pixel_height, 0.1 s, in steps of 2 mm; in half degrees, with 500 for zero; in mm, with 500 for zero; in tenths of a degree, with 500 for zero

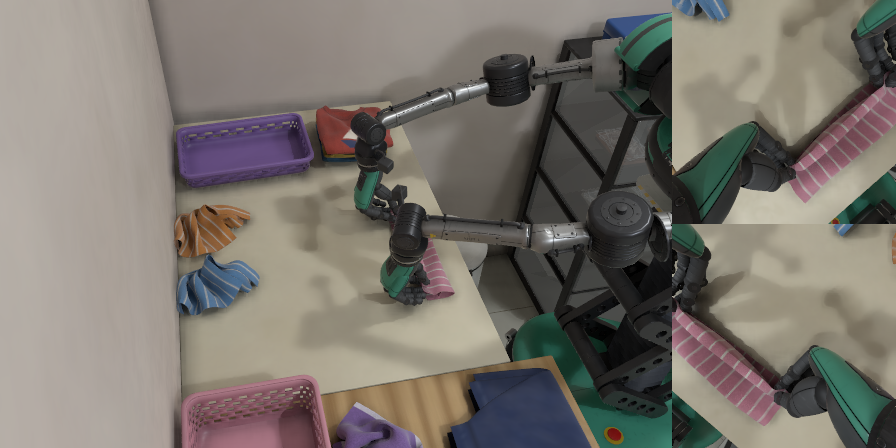R 127 986 1047, 67 74 5, -70 65 -31, 0, tips 14 38 125, 19 50 125, 3 48 126, -13 47 122, -28 49 110. L 167 981 846, 63 75 19, 77 -64 -3, 0, tips 16 -36 126, 23 -50 126, 4 -52 126, -13 -47 121, -28 -49 110. Base. Camera 1772, 0 69 72, 100 0 0

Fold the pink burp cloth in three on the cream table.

R392215393500500500501t504526489i500486494m502493497r500501500l500500500 L418282396t501470488i497515493m501508497l500500500
